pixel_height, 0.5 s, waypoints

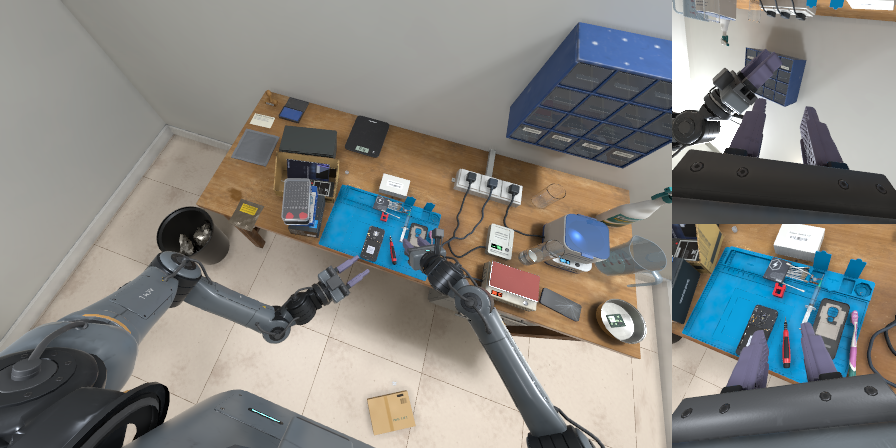R 250 786 241, -11 74 66, 99 0 17, 38. L 72 753 157, 81 7 58, -58 0 82, 40. Camera 1004, 0 93 36, 100 0 0

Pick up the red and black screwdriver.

R403251101 L356272135
